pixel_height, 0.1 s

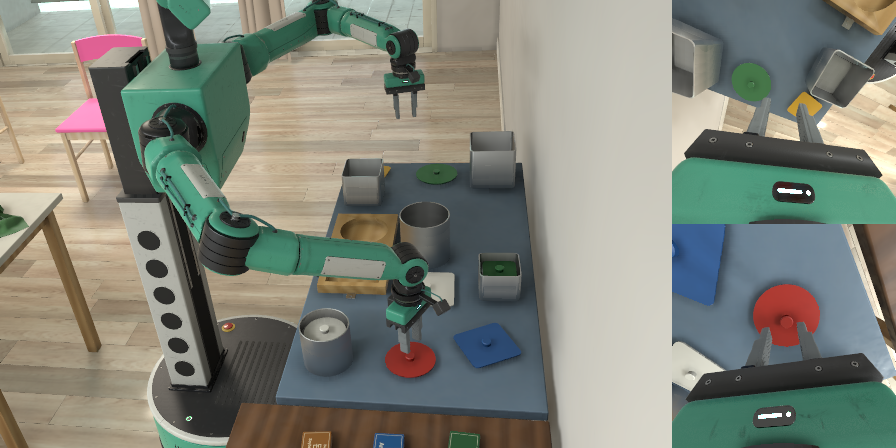R 65 1071 1178, 1 100 0, -59 0 -81, 37. L 123 874 1936, 1 100 0, -100 1 -8, 37. Base. Camera 1131, -5 54 84, 100 9 0

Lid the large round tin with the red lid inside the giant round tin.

R410341058500500500500 L405112258501500500500 B501499500
